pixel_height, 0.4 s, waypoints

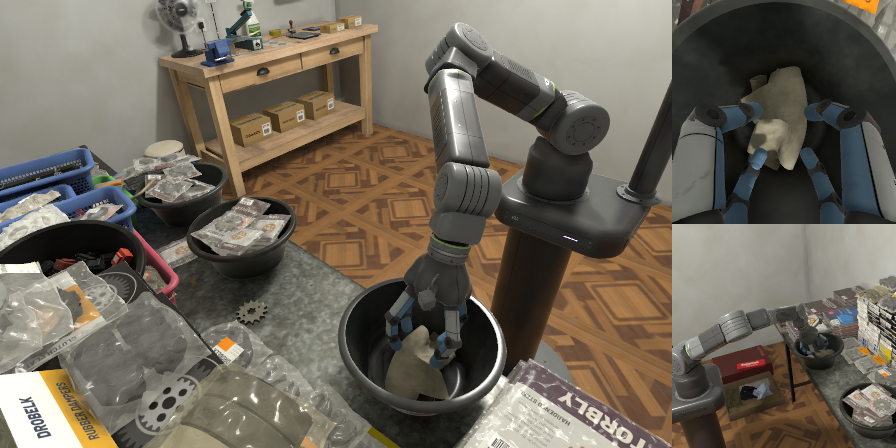R 99 523 407, -25 93 -28, -34 18 92, 70, tips 0 -45 147, 42 0 147, 0 42 147, -42 0 146. Camera 593, -4 57 82, 100 7 0

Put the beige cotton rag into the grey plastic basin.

R422315129500500500508t500498500i506499500m500506500r495501500
